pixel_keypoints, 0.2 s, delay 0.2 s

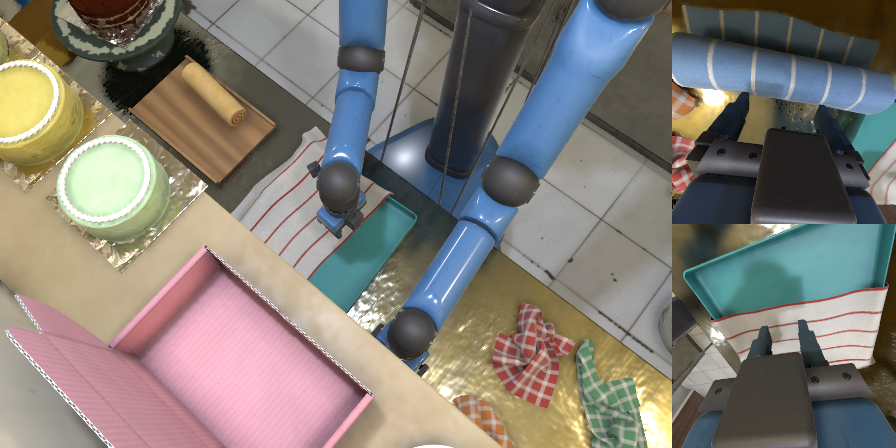R 16 0 1218, 5 32 94, -68 70 -20, 40. L 119 276 1168, -5 42 90, -72 -64 26, 94. Base. Camera 2078, -5 -33 -94

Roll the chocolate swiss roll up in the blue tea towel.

R504469500 L556695486527684487569743487 B500500500
